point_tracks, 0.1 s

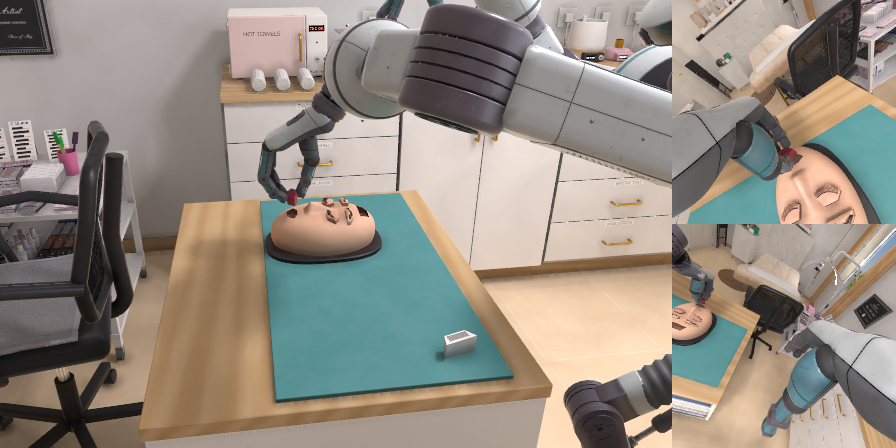R 183 -440 1382, 0 90 44, -100 -1 1, 119, tips 21 -14 152, 30 130 154, 6 130 155. L -86 -68 1141, 1 90 44, 99 -6 10, 15, tips 21 -42 153, 30 -77 154, 6 -77 155. Base. Camera 1371, 0 -90 -44
0: (416.0, -19.4, 1.329)
1: (442.6, 35.8, 1.381)
2: (383.3, 35.7, 1.383)
3: (0.021, -0.014, 0.152)
4: (0.030, 0.130, 0.154)
5: (0.006, 0.130, 0.155)
10: (287.9, 128.3, 1.087)
11: (299.9, 187.6, 1.143)
12: (281.8, 188.7, 1.139)
13: (0.021, -0.042, 0.153)
14: (0.030, -0.077, 0.154)
15: (0.006, -0.077, 0.155)
base: (0.000, 0.000, 0.000)

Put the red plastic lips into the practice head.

0: (416.1, -19.5, 1.329)
1: (442.6, 35.7, 1.381)
2: (383.3, 35.6, 1.382)
10: (287.8, 128.9, 1.088)
11: (295.7, 188.4, 1.143)
12: (285.4, 188.9, 1.141)
13: (0.022, -0.050, 0.151)
14: (0.030, -0.071, 0.153)
15: (0.006, -0.074, 0.153)
